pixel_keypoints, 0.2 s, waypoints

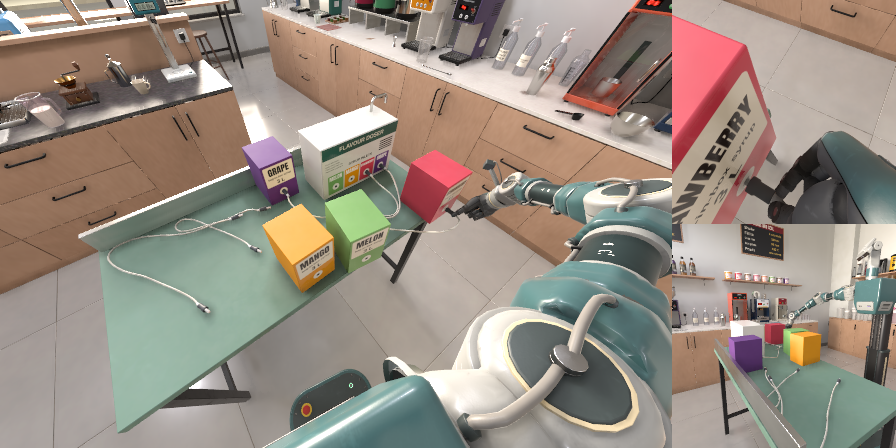R 436 -37 815, -64 46 62, 62 -16 77, 0, tips 15 39 124, 16 56 125, 6 45 63, -10 42 57, -22 41 51. Base. Camera 684, -1 -61 -79

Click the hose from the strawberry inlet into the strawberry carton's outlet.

R651456504615482504616481504t506540476i509460474m500500500r499501499l500500500 B500500500
